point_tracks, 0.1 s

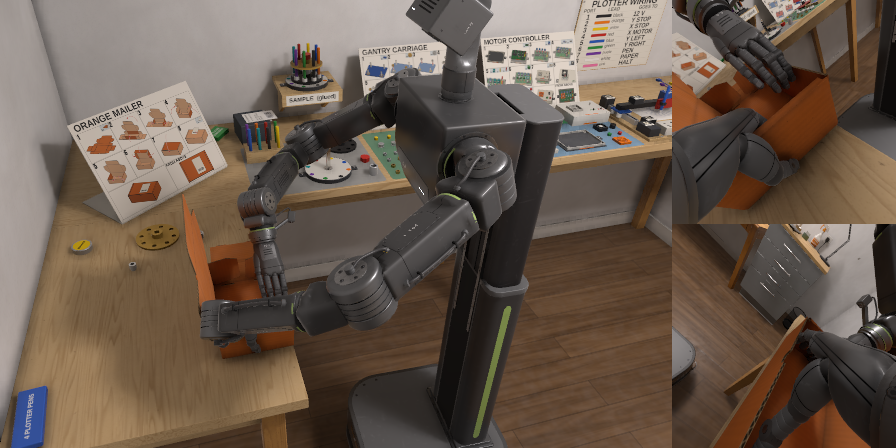R -138 149 1294, -1 82 58, 31 55 -77, 81, tips 13 -31 89, 17 110 90, 3 111 91, -11 111 87, -26 105 71. L -170 260 1199, 21 80 56, 5 57 -82, 8, tips 14 -28 103, 17 -47 103, 4 -50 103, -10 -48 101, -23 -49 92. Base. Camera 1769, 1 -82 -57
0: (272.6, 246.2, 1.225)
1: (270.6, 273.6, 1.333)
2: (280.5, 301.4, 1.255)
3: (0.013, -0.031, 0.089)
4: (0.017, 0.110, 0.090)
5: (0.003, 0.111, 0.091)
6: (-0.011, 0.111, 0.087)
7: (-0.026, 0.105, 0.071)
10: (239.1, 303.9, 1.131)
11: (255.7, 348.8, 1.187)
12: (256.6, 339.2, 1.210)
13: (0.014, -0.028, 0.103)
14: (0.017, -0.047, 0.103)
15: (0.004, -0.050, 0.103)
16: (-0.010, -0.048, 0.101)
17: (-0.023, -0.049, 0.092)
base: (0.000, 0.000, 0.000)

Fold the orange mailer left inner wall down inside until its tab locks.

0: (269.8, 244.6, 1.221)
1: (268.0, 272.3, 1.329)
2: (278.0, 299.9, 1.252)
3: (0.013, -0.032, 0.089)
4: (0.020, 0.111, 0.089)
6: (-0.011, 0.111, 0.088)
7: (-0.026, 0.105, 0.069)
10: (238.2, 305.9, 1.135)
11: (257.1, 348.7, 1.194)
12: (257.7, 341.7, 1.210)
13: (0.015, -0.049, 0.095)
14: (0.017, -0.040, 0.101)
15: (0.004, -0.047, 0.103)
16: (-0.011, -0.048, 0.102)
17: (-0.023, -0.050, 0.092)
